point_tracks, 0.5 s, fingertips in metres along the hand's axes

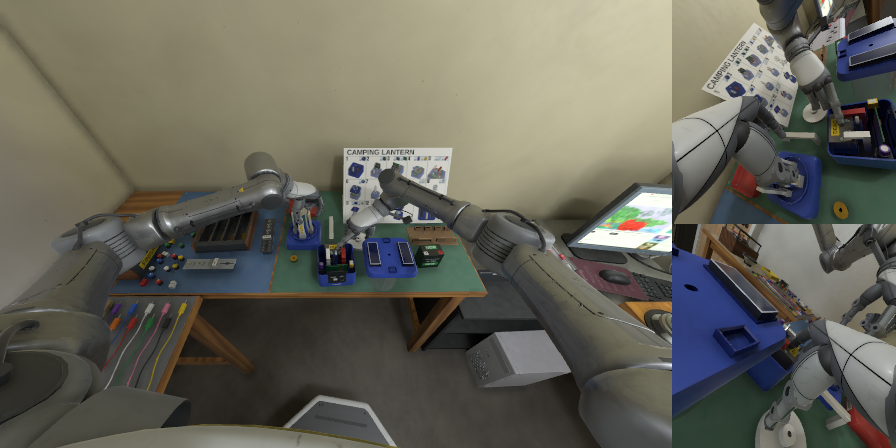R 62 74 782, -24 75 62, -88 10 -46, 76, tips 9 -10 133, 16 116 132, 6 47 80, -11 43 72. L -87 -23 735, -1 70 72, -80 43 -43, 32, tips 13 -17 134, 16 -83 136, 7 -47 80, -11 -43 71. Base. Head 8 46. Camera 684, 0 -69 -72
0: (363.7, 218.0, 0.707)
1: (364.1, 242.1, 0.804)
2: (340.9, 246.2, 0.760)
3 thumb: (0.009, -0.010, 0.133)
4 index: (0.016, 0.116, 0.132)
5 middle: (0.006, 0.047, 0.080)
6 ring: (-0.011, 0.043, 0.072)
10: (305.4, 186.1, 0.648)
11: (301.8, 219.2, 0.723)
12: (315.2, 212.6, 0.746)
13 thumb: (0.013, -0.017, 0.134)
14 index: (0.016, -0.083, 0.136)
15 middle: (0.007, -0.047, 0.080)
16 ring: (-0.011, -0.043, 0.071)
base: (0.000, 0.000, 0.000)
head: (0.138, 0.802)

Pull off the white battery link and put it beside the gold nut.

0: (362.5, 220.3, 0.713)
1: (362.1, 244.2, 0.807)
2: (342.4, 248.0, 0.771)
3 thumb: (0.009, -0.011, 0.133)
4 index: (0.016, 0.108, 0.135)
10: (315.9, 203.1, 0.632)
11: (314.7, 237.0, 0.703)
12: (321.1, 226.3, 0.734)
13 thumb: (0.013, -0.020, 0.134)
14 index: (0.016, -0.082, 0.136)
15 middle: (0.007, -0.046, 0.080)
